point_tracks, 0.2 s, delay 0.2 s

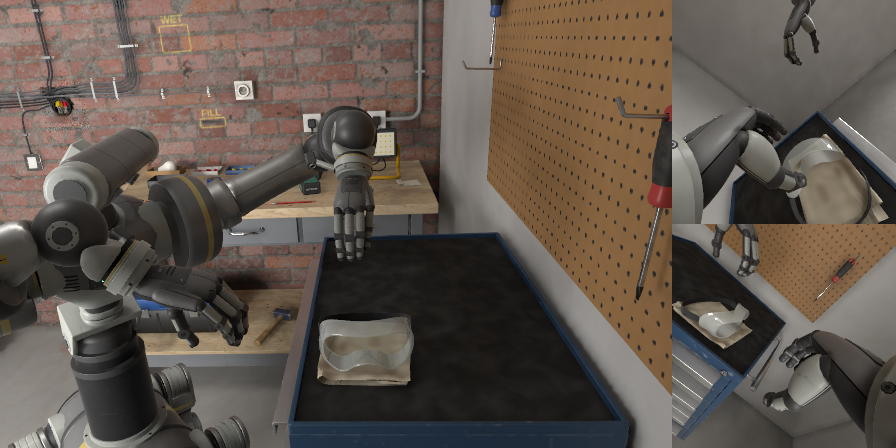R -149 135 602, 25 88 41, 97 -24 -8, 45, tips 13 10 104, 18 68 105, 3 68 105, -11 69 102, -23 70 92. L 16 37 795, 3 96 26, 8 -27 96, 57, tips 12 -5 104, 18 -74 105, 3 -74 105, -11 -75 102, -22 -73 92. Camera 508, -5 -93 -36
0: (177.2, 249.3, 0.552)
1: (189.3, 338.2, 0.604)
2: (239.5, 326.5, 0.599)
3: (0.013, 0.010, 0.104)
4: (0.018, 0.068, 0.105)
5: (0.003, 0.068, 0.105)
6: (-0.011, 0.069, 0.102)
7: (-0.023, 0.070, 0.092)
10: (343.0, 172.7, 0.763)
11: (346.0, 238.6, 0.832)
12: (343.2, 253.3, 0.758)
13: (0.012, -0.005, 0.104)
14: (0.018, -0.074, 0.105)
15: (0.003, -0.074, 0.105)
16: (-0.011, -0.075, 0.102)
17: (-0.022, -0.073, 0.092)

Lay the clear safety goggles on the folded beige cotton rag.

0: (177.4, 249.2, 0.552)
1: (189.3, 338.2, 0.604)
2: (239.7, 326.5, 0.599)
3: (0.013, 0.011, 0.104)
6: (-0.011, 0.068, 0.102)
10: (337.2, 154.4, 0.790)
11: (337.9, 221.0, 0.855)
12: (335.4, 232.0, 0.780)
13: (0.012, -0.004, 0.104)
14: (0.018, -0.075, 0.105)
16: (-0.011, -0.074, 0.102)
17: (-0.023, -0.076, 0.091)
